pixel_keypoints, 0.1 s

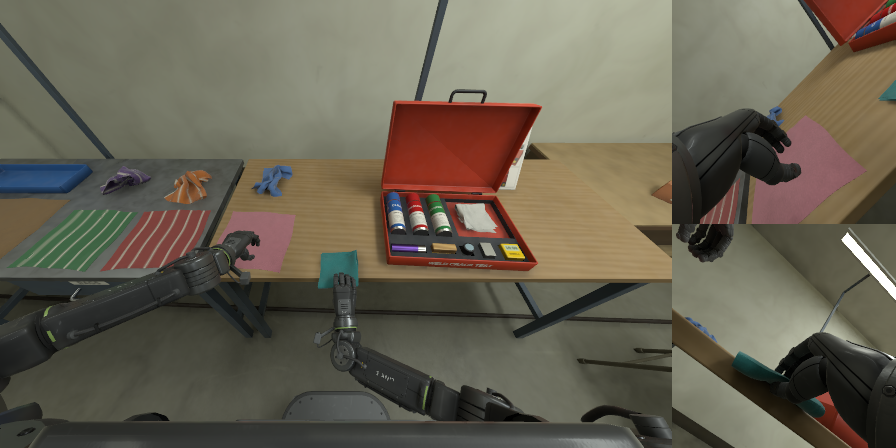R 6 168 681, -5 -40 91, -2 -91 -41, 7, tips 13 28 105, 18 49 105, 4 47 105, -11 44 103, -24 47 92. L -236 74 644, 6 37 93, -16 92 -35, 24, tips 13 -21 105, 18 -58 105, 3 -57 105, -10 -58 102, -23 -60 92. Base. Head 0 49. Camera 636, 0 -66 -75

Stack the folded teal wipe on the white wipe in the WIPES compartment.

R504627502501586499501579505t500506500i500495500m500495500r500495499l500495500 L397517500415550498420524502t500501500m500500500r500500500l500500500 B500500500 E501500
